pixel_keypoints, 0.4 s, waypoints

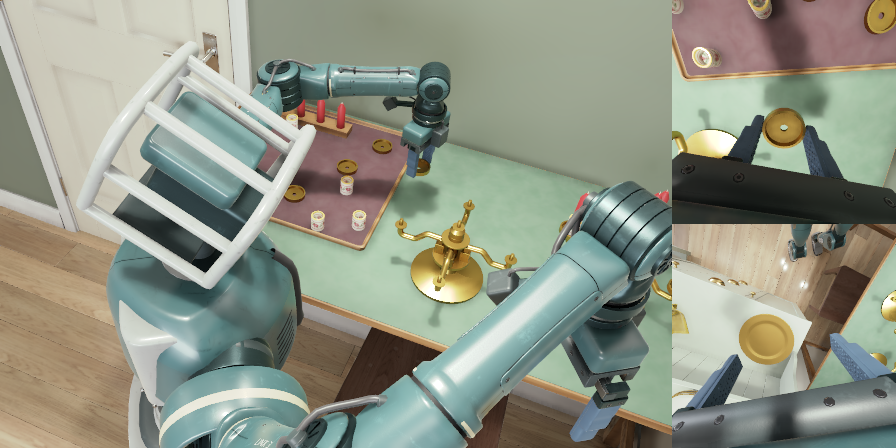R 222 151 661, -4 70 71, -20 -70 68, 110. L 180 -129 1422, -5 70 72, 63 -54 56, 49. Base. Camera 1040, 4 -70 -71

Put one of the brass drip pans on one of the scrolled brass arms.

R757614500748813500692646500 L640379415637438419618459421
